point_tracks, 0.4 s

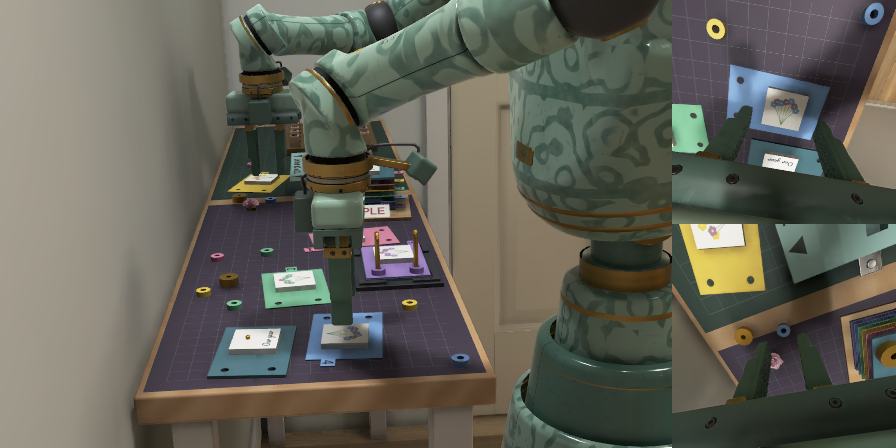R -108 -91 1469, 5 95 30, 99 -2 -11, 30. L 8 77 951, 4 95 30, -5 31 -95, 66. Base. Camera 406, -5 -95 -30
0: (261.8, 91.3, 1.434)
1: (252.2, 166.6, 1.472)
2: (282.8, 165.7, 1.467)
10: (337.7, 185.4, 0.915)
11: (340.7, 313.9, 0.910)
12: (344.4, 281.9, 0.992)
base: (0.000, 0.000, 0.000)

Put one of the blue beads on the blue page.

0: (261.7, 91.4, 1.434)
1: (252.1, 166.6, 1.472)
2: (282.7, 165.7, 1.466)
10: (339.5, 215.5, 0.924)
11: (342.5, 342.9, 0.920)
12: (346.0, 308.8, 1.002)
